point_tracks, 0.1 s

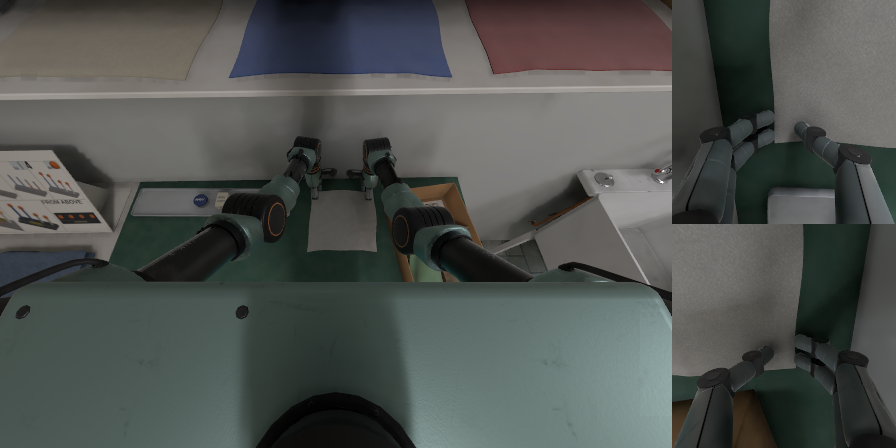R 119 -124 880, 0 40 92, 0 -92 40, 21, tips 0 -20 145, 12 19 147, -12 18 146. L -76 -127 881, 3 41 91, 0 91 -41, 21, tips 0 20 145, 12 -18 147, -12 -18 146. Base. Head 0 66. Camera 770, 0 -41 -91
0: (369.8, 172.9, 0.770)
1: (365.7, 196.0, 0.872)
2: (365.1, 187.0, 0.888)
3: (0.000, -0.020, 0.145)
4: (0.012, 0.019, 0.147)
5: (-0.012, 0.018, 0.146)
10: (311.8, 172.0, 0.772)
11: (315.5, 195.3, 0.873)
12: (315.9, 186.4, 0.889)
13: (0.000, 0.020, 0.145)
14: (0.012, -0.018, 0.147)
15: (-0.012, -0.018, 0.146)
base: (0.000, 0.000, 0.000)
head: (0.000, 1.149)

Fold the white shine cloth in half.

0: (369.7, 173.2, 0.771)
1: (365.6, 195.3, 0.875)
2: (365.1, 188.2, 0.888)
3: (0.000, -0.016, 0.145)
4: (0.012, 0.014, 0.147)
5: (-0.012, 0.013, 0.146)
10: (311.9, 172.7, 0.774)
11: (315.7, 194.8, 0.877)
12: (316.0, 188.0, 0.889)
13: (0.000, 0.015, 0.145)
14: (0.012, -0.012, 0.147)
15: (-0.012, -0.014, 0.147)
